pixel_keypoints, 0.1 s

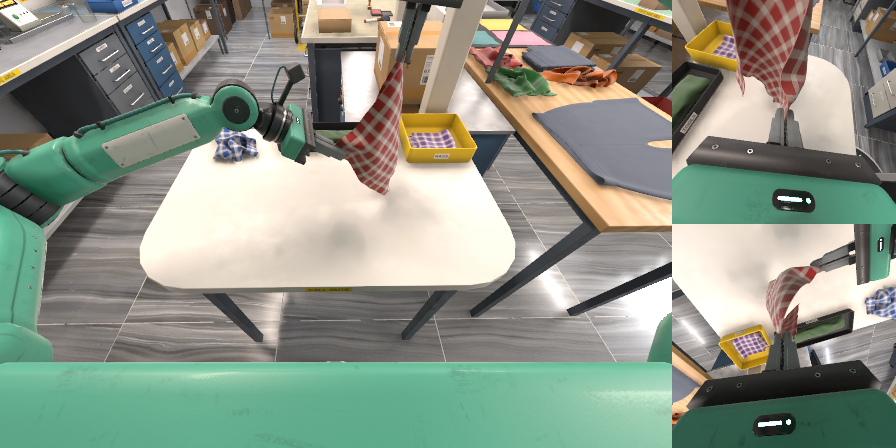R 116 -292 419, -7 49 87, -99 -13 -1, 2. L 5 -151 518, 83 23 52, 14 81 -58, 2. Base. Head 0 52. Camera 488, 0 -61 -79

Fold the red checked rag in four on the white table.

R596119519570249513560246515 L442343484493389502493382495 B500500500
